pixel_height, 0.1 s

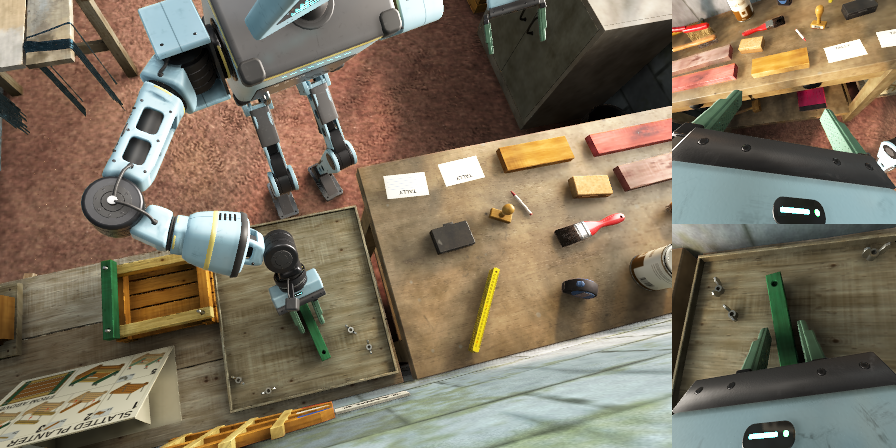R -29 936 85, 29 73 -62, -91 1 -42, 38. L 484 781 765, 26 58 -78, -92 39 -2, 110. Base. Camera 964, 3 94 33, 100 -3 0

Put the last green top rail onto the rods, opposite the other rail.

R310321028499500500462 B500500500
